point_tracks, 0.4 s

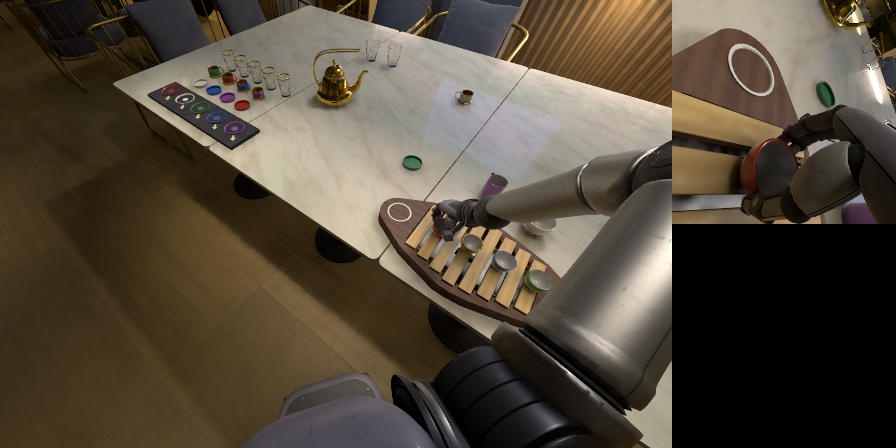R 290 5 722, 8 57 82, -26 -78 57, 48, tips 14 7 105, 18 68 105, 3 67 106, -8 34 55. Base. Head -15 55. Camera 675, 0 -57 -82
0: (453.3, 196.1, 0.624)
1: (446.7, 234.6, 0.703)
2: (434.6, 215.2, 0.742)
3: (0.014, 0.007, 0.105)
4: (0.018, 0.068, 0.105)
5: (0.003, 0.067, 0.106)
6: (-0.008, 0.034, 0.055)
base: (0.000, 0.000, 0.000)
head: (-0.262, 0.958)

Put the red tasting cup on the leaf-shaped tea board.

0: (453.2, 196.2, 0.625)
1: (448.4, 237.3, 0.698)
2: (433.1, 213.0, 0.747)
3: (0.013, 0.001, 0.105)
4: (0.019, 0.077, 0.105)
5: (0.004, 0.078, 0.106)
